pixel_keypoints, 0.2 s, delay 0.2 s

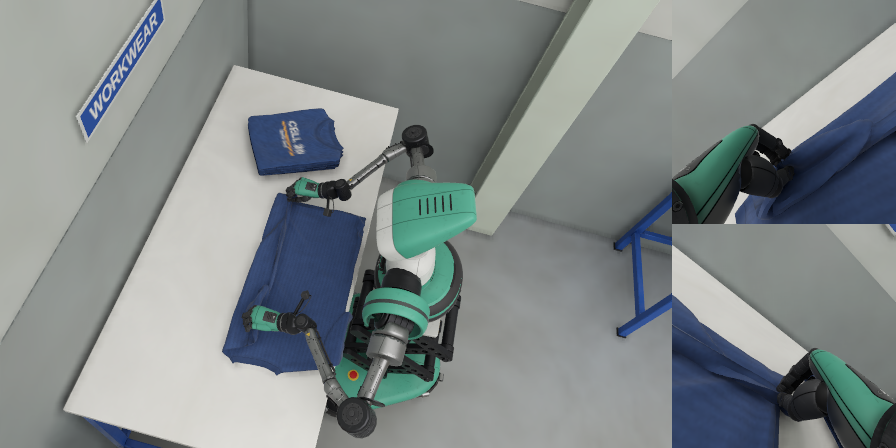R -166 -90 2120, -52 35 78, -82 -47 -33, 0, tips 11 43 123, 17 55 126, 3 55 126, -12 48 122, -28 49 110. L -276 315 1849, -52 35 78, 82 47 33, 0, tips 19 -44 122, 26 -57 126, 5 -55 125, -12 -49 122, -28 -51 109. Base. Camera 2623, 12 -52 -85

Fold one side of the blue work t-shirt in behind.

R472444500t508527487i503481492m501490495r500500500l500500500 L435630500t501476488i494519492m500508496r500500500l500500500
